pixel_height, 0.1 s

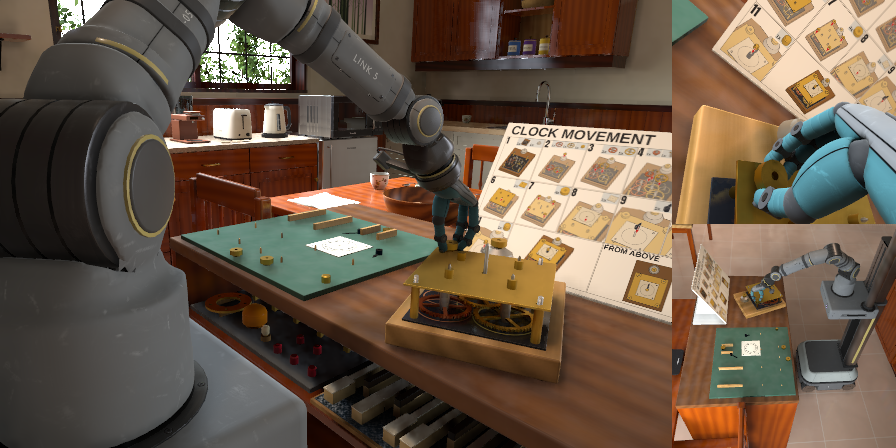R 183 226 732, -3 100 0, 87 2 49, 16, tips 12 22 104, 20 52 106, 5 50 105. Base. Camera 323, 0 26 97, 100 -1 0

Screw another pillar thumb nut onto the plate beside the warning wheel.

R449241100499552498485t503517495i498491497m500493497 B500500500
